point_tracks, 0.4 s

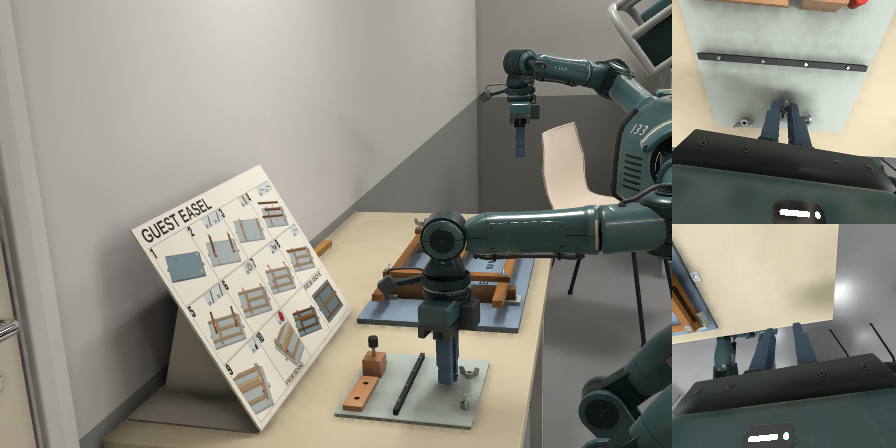R 443 -175 1919, 6 96 26, 24 -27 93, 26. L 163 216 1159, 6 97 26, 44 -25 86, 12. Base. Camera 1323, -6 -96 -26
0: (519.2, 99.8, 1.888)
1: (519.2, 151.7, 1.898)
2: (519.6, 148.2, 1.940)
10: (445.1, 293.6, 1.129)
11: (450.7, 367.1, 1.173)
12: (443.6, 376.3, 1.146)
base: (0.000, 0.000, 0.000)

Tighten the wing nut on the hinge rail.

0: (501.9, 104.8, 1.860)
1: (507.6, 157.1, 1.871)
2: (497.2, 154.2, 1.912)
10: (436.1, 257.0, 1.163)
11: (439.4, 331.1, 1.203)
12: (436.8, 336.4, 1.184)
